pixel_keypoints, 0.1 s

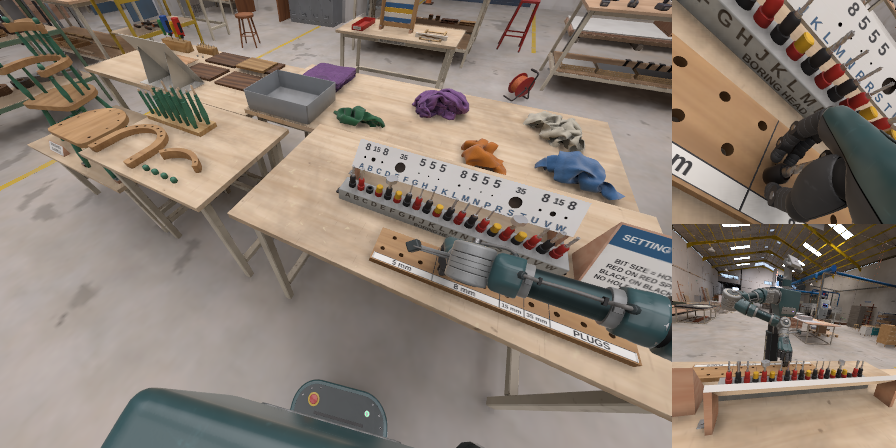R 290 114 636, 9 63 77, 43 -72 54, 20, tips 15 30 124, 24 64 125, 6 65 125, -10 40 66, -22 39 59. Base. Camera 616, 0 -61 -79

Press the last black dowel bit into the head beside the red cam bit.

R619524505604569508606556501t500504500i500496500m500496500r500500500l500500499 B500500500
